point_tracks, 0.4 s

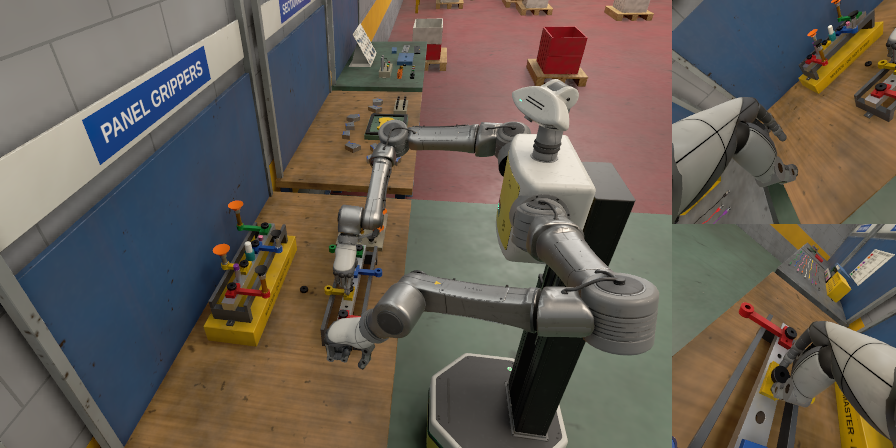R 42 208 1453, 4 81 59, -27 57 -77, 13, tips 15 29 134, 17 69 135, 7 48 68, -11 46 60. L 29 293 963, 5 81 58, 92 18 -33, 26, tips 14 -21 134, 16 -80 136, 7 -47 80, -11 -44 71. Base. Camera 1134, -5 -81 -58
0: (346.8, 258.5, 1.383)
1: (349.0, 282.9, 1.466)
2: (346.5, 289.8, 1.440)
3: (0.015, 0.029, 0.134)
4: (0.017, 0.069, 0.135)
5: (0.007, 0.048, 0.068)
6: (-0.011, 0.046, 0.060)
10: (346.2, 319.9, 0.893)
11: (358.1, 360.5, 0.956)
12: (338.3, 354.4, 0.971)
13: (0.014, -0.021, 0.134)
14: (0.016, -0.080, 0.136)
15: (0.007, -0.047, 0.080)
16: (-0.011, -0.044, 0.071)
base: (0.000, 0.000, 0.000)

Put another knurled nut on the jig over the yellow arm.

0: (347.5, 258.5, 1.384)
1: (350.5, 285.2, 1.459)
2: (346.0, 288.0, 1.448)
3: (0.017, 0.045, 0.129)
4: (0.019, 0.054, 0.131)
6: (-0.011, 0.045, 0.061)
10: (346.0, 318.9, 0.895)
11: (358.0, 359.6, 0.957)
12: (338.2, 353.5, 0.972)
